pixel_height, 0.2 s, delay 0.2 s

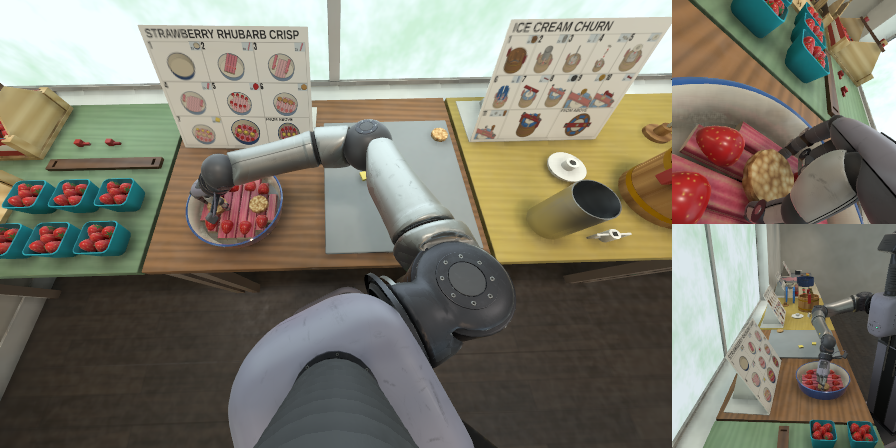R -331 546 290, -3 100 1, -95 -3 30, 32, tips 12 7 105, 13 66 106, 6 38 53, -8 36 47. Base. Head -26 67. Camera 582, 0 92 39, 100 0 0

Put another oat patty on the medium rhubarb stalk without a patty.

R213198064500501500509t500495500i500508500m500499504r500499503 B500500500 E500499
